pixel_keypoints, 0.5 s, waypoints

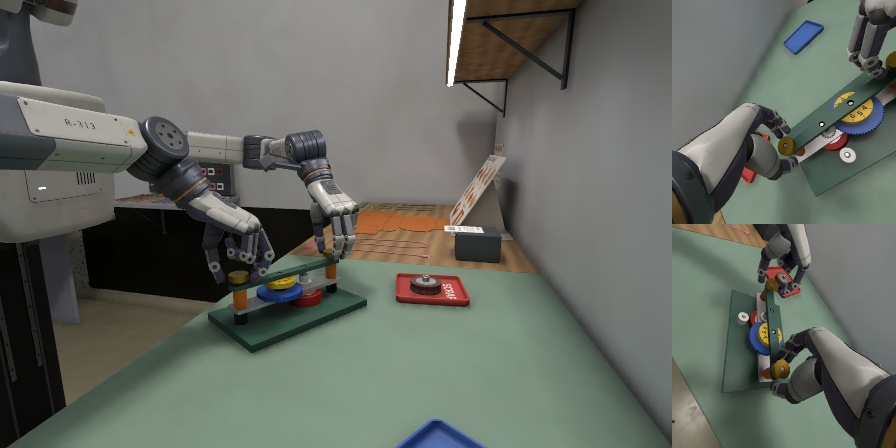R -158 79 602, 0 98 20, 97 -4 22, 37, tips 15 20 124, 24 72 125, 6 73 125, -10 40 62, -22 40 56. L -12 51 733, 0 98 20, -61 -16 78, 39, tips 15 -20 124, 24 -74 125, 7 -74 125, -10 -40 62, -22 -39 56. Base. Camera 1121, 0 -98 -20

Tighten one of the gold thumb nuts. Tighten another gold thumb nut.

R397462499387581466415564532t500501500i500500500m500501500r500500503l500500502 L494446500481537473507538528t501500500i500501500m500501500r500500503l501501503 B499500500
